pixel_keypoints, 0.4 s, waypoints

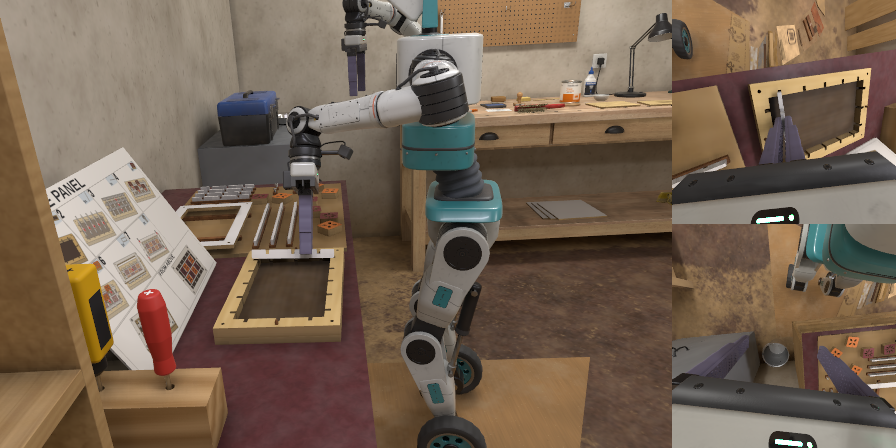R 71 -436 1637, 5 94 35, -23 35 -91, 128. L -61 50 1024, 1 100 -6, -2 -6 -100, 5. Base. Camera 450, -5 -94 -35

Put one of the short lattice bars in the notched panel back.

R519241500 L468448498470535504471535498 B500500500
